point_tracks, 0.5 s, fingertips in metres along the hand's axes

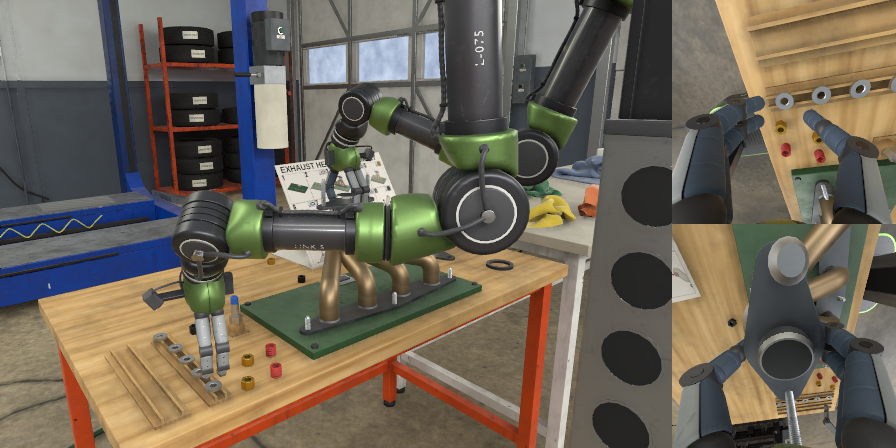R 23 -36 1121, 7 98 19, 64 10 -77, 51, tips 0 -36 144, 12 32 147, -12 31 147. L -192 205 761, 2 97 25, -39 -23 89, 43, tips 0 30 145, 12 -29 146, -12 -29 146. Base. Camera 453, -1 -97 -25
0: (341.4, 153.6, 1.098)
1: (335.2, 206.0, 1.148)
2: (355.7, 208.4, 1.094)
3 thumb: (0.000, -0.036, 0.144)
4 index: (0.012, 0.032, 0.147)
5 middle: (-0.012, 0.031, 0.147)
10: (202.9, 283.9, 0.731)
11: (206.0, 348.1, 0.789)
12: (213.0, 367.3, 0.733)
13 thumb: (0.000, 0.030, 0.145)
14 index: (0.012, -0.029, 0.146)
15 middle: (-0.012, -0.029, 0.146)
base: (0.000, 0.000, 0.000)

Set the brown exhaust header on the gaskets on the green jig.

0: (341.9, 155.9, 1.099)
1: (334.8, 208.1, 1.151)
2: (357.2, 210.8, 1.091)
3 thumb: (0.000, -0.041, 0.143)
4 index: (0.012, 0.036, 0.147)
5 middle: (-0.012, 0.036, 0.147)
10: (202.8, 283.8, 0.731)
11: (205.9, 348.0, 0.789)
12: (212.9, 367.4, 0.733)
13 thumb: (0.000, 0.031, 0.146)
14 index: (0.012, -0.030, 0.146)
15 middle: (-0.012, -0.030, 0.147)
